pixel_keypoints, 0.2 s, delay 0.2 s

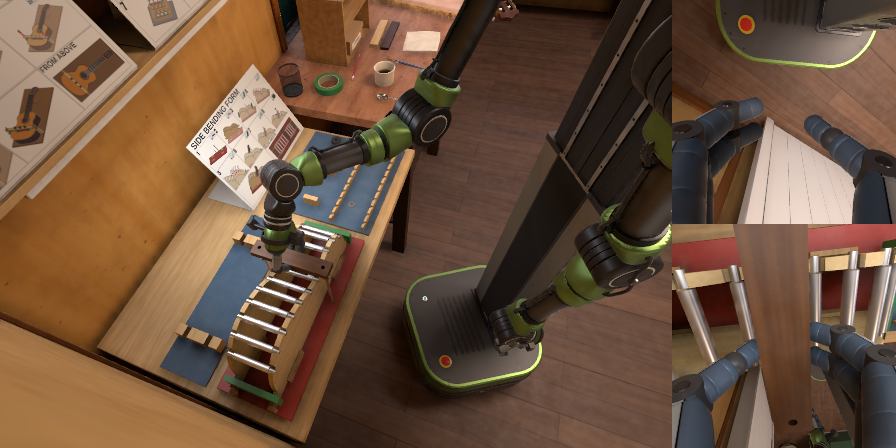R -111 83 956, 12 52 85, 37 -81 45, 34, tips 0 -26 145, 12 26 146, -12 26 147. L 515 359 1131, 10 56 82, 98 -20 1, 34, tips 0 26 146, 12 -25 147, -12 -25 147. Base. Camera 1846, -10 -55 -83

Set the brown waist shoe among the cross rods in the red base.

R444520519453565520459545513t500518494i500485495m500484495 L686662500684679500664685500t500500500i500500500m500500500 B500500500
